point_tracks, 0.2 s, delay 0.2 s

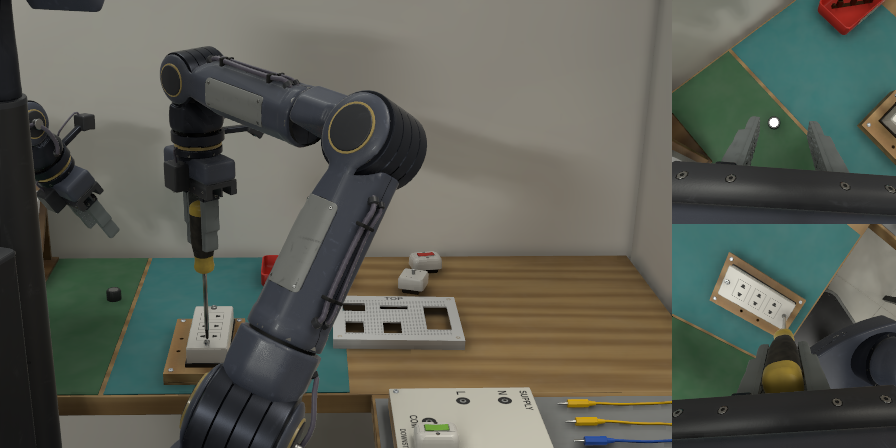R -181 19 1414, 0 93 36, 61 28 -74, 29. L -374 0 1654, 39 65 65, 70 25 -67, 50. Base. Camera 726, 0 -94 -35
0: (197.5, 151.8, 1.371)
1: (192.3, 231.5, 1.432)
2: (210.9, 242.1, 1.396)
10: (56.2, 171.3, 1.576)
11: (111.2, 228.6, 1.631)
12: (86.8, 217.5, 1.678)
base: (0.000, 0.000, 0.000)

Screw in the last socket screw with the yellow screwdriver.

0: (196.9, 155.9, 1.373)
1: (202.6, 237.7, 1.425)
2: (199.9, 243.2, 1.407)
10: (56.2, 171.3, 1.576)
11: (111.2, 228.6, 1.631)
12: (86.7, 217.5, 1.678)
